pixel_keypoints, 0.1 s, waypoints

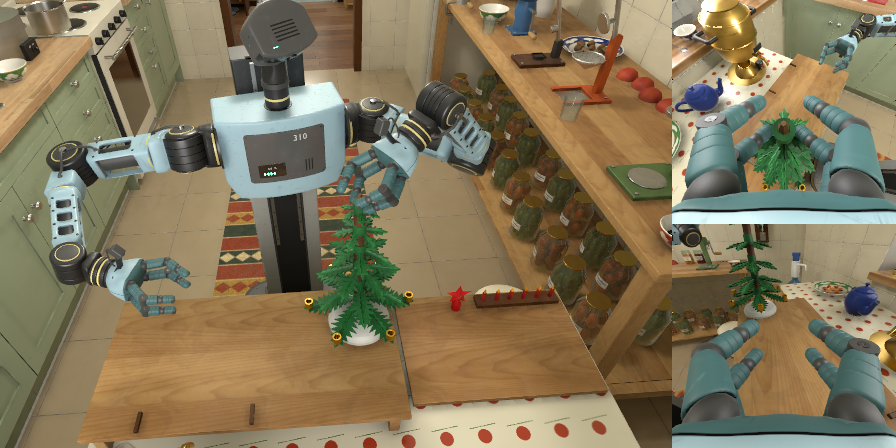R -324 135 935, 97 25 -1, -18 67 -73, 50, tips 19 -33 131, 19 33 131, -19 33 131, -19 -33 131. L 38 -45 822, -67 74 3, -56 -53 63, 38, tips 19 28 132, 19 -26 131, -19 -20 130, -19 20 130. Base. Camera 948, -2 -74 -67

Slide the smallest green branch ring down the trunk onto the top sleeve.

R284576500348579500333618500i500500500m500499499r500500500 L565385500508445506533476492t500508500i500490500m500491499r500509499 B500500500
